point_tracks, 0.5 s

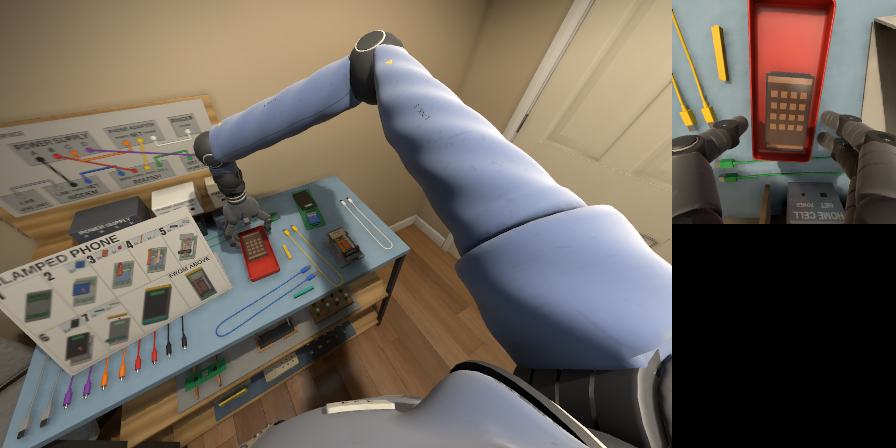R -314 44 838, 0 69 72, -89 33 -32, 92, tips 0 -58 176, 15 56 178, -15 56 178. Base. Head -15 45. Camera 696, 0 -70 -71
0: (241.6, 211.3, 0.752)
1: (265.9, 229.7, 0.856)
2: (235.8, 240.0, 0.821)
3: (0.000, -0.058, 0.176)
4: (0.015, 0.056, 0.178)
5: (-0.015, 0.056, 0.178)
base: (0.000, 0.000, 0.000)
head: (-0.254, 0.788)

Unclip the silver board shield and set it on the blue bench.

0: (250.9, 209.7, 0.733)
1: (274.7, 228.8, 0.837)
2: (244.1, 239.4, 0.801)
3: (0.000, -0.059, 0.176)
4: (0.015, 0.057, 0.178)
5: (-0.015, 0.057, 0.178)
